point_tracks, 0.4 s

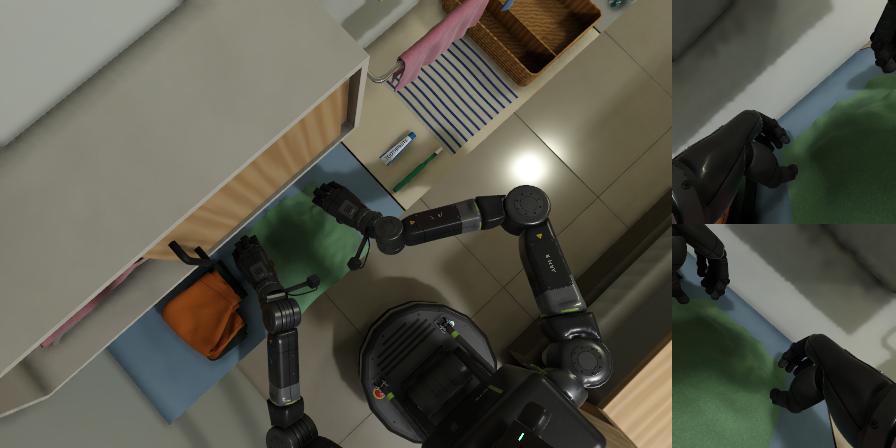R -29 -49 1157, -35 -14 93, -73 -58 -37, 34, tips 14 21 124, 21 70 125, 4 70 125, -13 70 122, -28 72 109. L -203 64 1144, -23 -25 94, 47 82 33, 34, tips 14 -21 125, 21 -70 125, 4 -70 125, -13 -71 121, -27 -72 109. Base. Camera 1179, 0 -12 -99
0: (340.4, 209.6, 1.045)
1: (331.4, 210.6, 1.166)
2: (316.2, 198.4, 1.147)
3: (0.014, 0.021, 0.124)
4: (0.021, 0.070, 0.125)
5: (0.004, 0.070, 0.125)
6: (-0.013, 0.070, 0.122)
7: (-0.028, 0.072, 0.109)
10: (260.0, 263.3, 1.031)
11: (262.3, 255.8, 1.152)
12: (251.4, 239.3, 1.135)
13: (0.014, -0.021, 0.125)
14: (0.021, -0.070, 0.125)
15: (0.004, -0.070, 0.125)
16: (-0.013, -0.071, 0.121)
17: (-0.027, -0.072, 0.109)
base: (0.000, 0.000, 0.000)

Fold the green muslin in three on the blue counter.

0: (347.3, 216.9, 1.027)
1: (336.4, 215.8, 1.147)
2: (321.5, 203.3, 1.126)
3: (0.015, 0.022, 0.124)
4: (0.021, 0.071, 0.125)
5: (0.004, 0.071, 0.125)
6: (-0.013, 0.072, 0.122)
7: (-0.028, 0.075, 0.109)
10: (265.8, 274.7, 1.012)
11: (266.6, 264.5, 1.133)
12: (255.3, 248.3, 1.113)
13: (0.015, -0.022, 0.125)
14: (0.021, -0.072, 0.125)
15: (0.004, -0.071, 0.125)
16: (-0.013, -0.072, 0.121)
17: (-0.027, -0.073, 0.109)
